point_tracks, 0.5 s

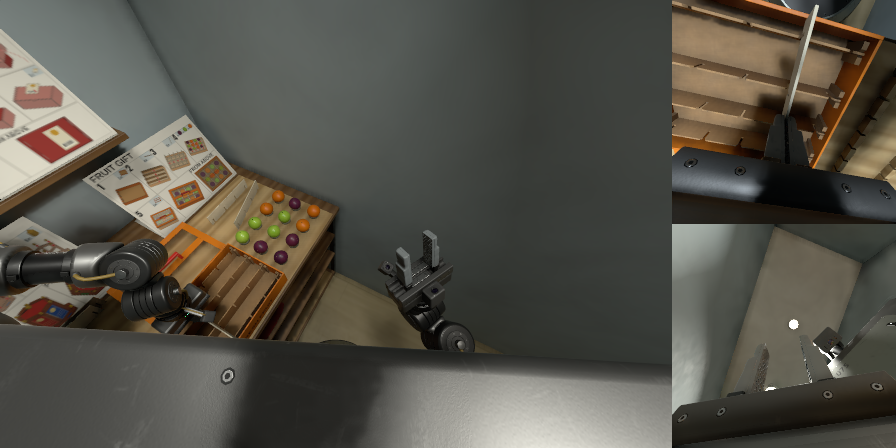R 122 36 339, -29 -68 -67, -84 51 -16, 40. L -376 256 620, -7 53 85, -46 73 -50, 2. Base. Camera 783, 0 -56 -83
0: (418.4, 286.3, 0.420)
1: (431.0, 236.7, 0.344)
2: (399.7, 257.8, 0.334)
10: (176.3, 306.3, 0.519)
11: (196.1, 319.3, 0.615)
12: (202.1, 311.8, 0.626)
base: (0.000, 0.000, 0.000)

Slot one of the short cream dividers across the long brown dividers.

0: (418.4, 286.3, 0.419)
1: (431.0, 236.8, 0.343)
2: (399.6, 257.8, 0.334)
10: (180.2, 307.0, 0.548)
11: (201.2, 320.6, 0.643)
12: (206.5, 314.1, 0.653)
